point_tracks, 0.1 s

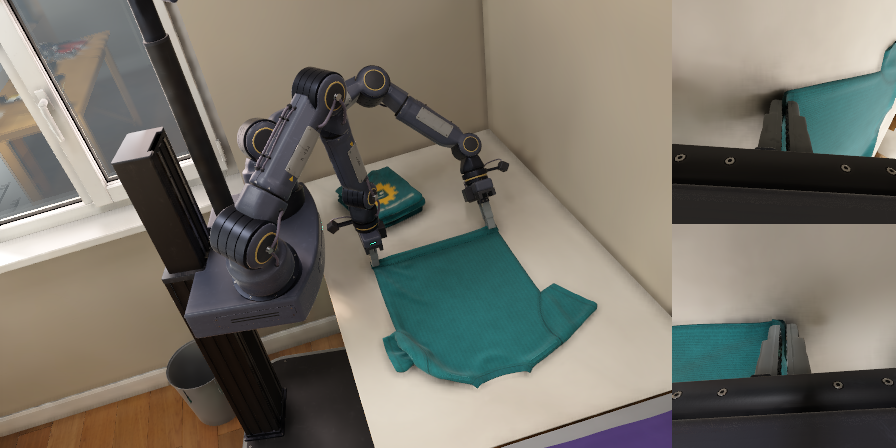R 104 98 1536, 21 77 60, -20 -57 80, 5. L 424 1 1558, 29 96 -5, 3 -6 -100, 4. Base. Camera 1048, -20 -77 -60
0: (365.8, 225.2, 1.464)
1: (374.6, 262.1, 1.526)
2: (372.3, 256.4, 1.546)
10: (476.3, 181.7, 1.564)
11: (490.7, 223.0, 1.546)
12: (488.1, 223.5, 1.570)
base: (0.000, 0.000, 0.000)

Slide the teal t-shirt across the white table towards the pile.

0: (365.8, 225.2, 1.464)
1: (375.5, 264.2, 1.519)
2: (371.5, 254.4, 1.553)
10: (476.2, 181.7, 1.563)
11: (491.8, 222.8, 1.535)
12: (486.9, 223.8, 1.580)
